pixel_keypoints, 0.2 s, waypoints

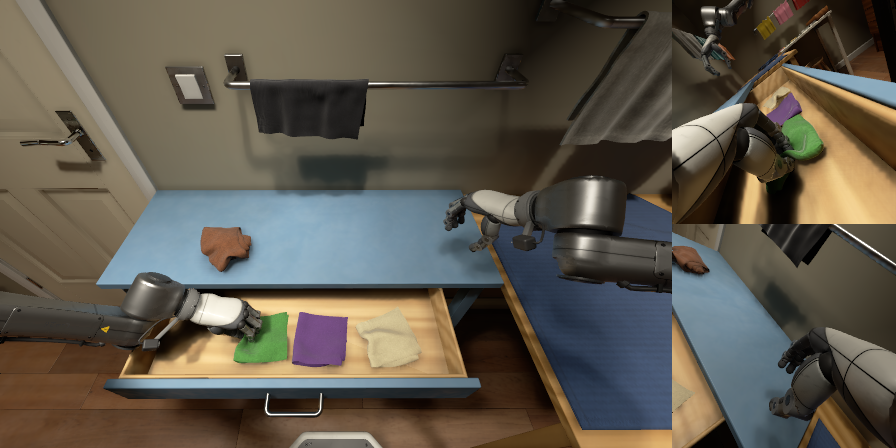R 274 24 609, -6 59 80, -47 -73 50, 47, tips 13 19 134, 25 83 136, 7 83 135, -11 83 132. L -213 267 678, 25 66 71, -97 18 18, 3, tips 17 -41 134, 25 -60 135, 7 -60 135, -11 -60 131. Base. Head 0 47. Camera 1411, 0 -68 -73

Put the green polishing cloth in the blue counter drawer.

R652460500637535497613496502t500500500i500499500m500500500r500500500 L384632499405665500416663499t499504500i500496500m500496500r500495500 B500500500 E499500
